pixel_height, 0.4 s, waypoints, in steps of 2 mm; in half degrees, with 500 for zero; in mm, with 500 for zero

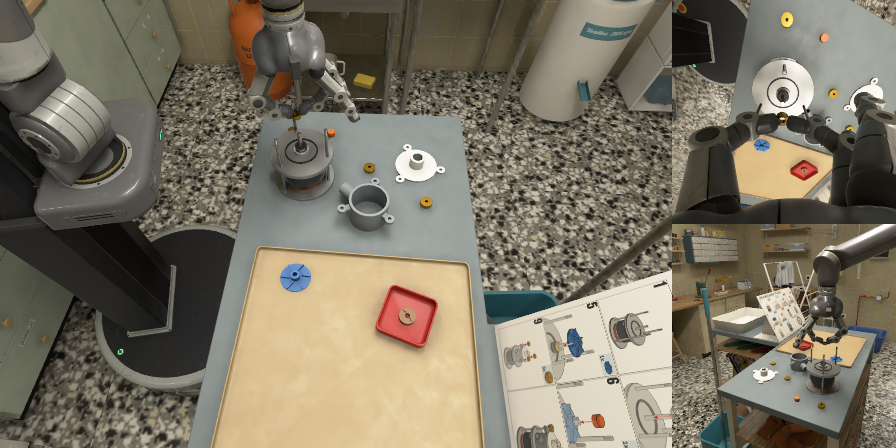R -81 516 564, 0 100 0, 97 0 25, 9, tips 0 -19 159, 30 99 175, 0 13 160, -30 99 175. Camera 1563, -2 85 53, 100 2 0

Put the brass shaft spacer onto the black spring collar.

R297120513500500500491t500506496i500500500m500490494r500500500
